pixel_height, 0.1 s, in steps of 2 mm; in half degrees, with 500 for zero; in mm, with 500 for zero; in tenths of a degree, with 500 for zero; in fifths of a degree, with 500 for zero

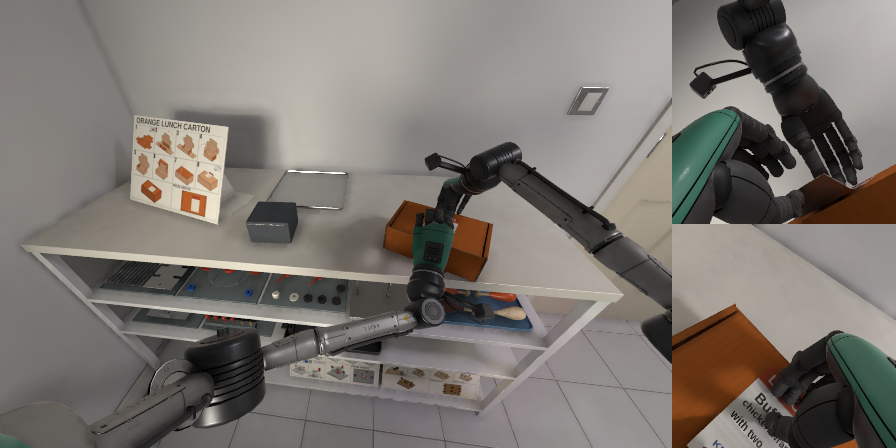R 276 373 527, -10 99 0, 22 2 97, 13, tips 15 32 124, 21 61 125, 4 61 125, -13 62 122, -28 64 109. L 239 354 455, 31 28 91, -9 96 -27, 21, tips 15 -29 124, 21 -65 125, 4 -65 125, -12 -66 122, -27 -68 110. Base. Head 9 33. Camera 1369, -1 60 80, 100 1 0

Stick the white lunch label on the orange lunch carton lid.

R441213502494498502502t500500500i500500500m500504502r500500500l500500500 L437226507500500500501t500501500i500500500m500500500 B500500500
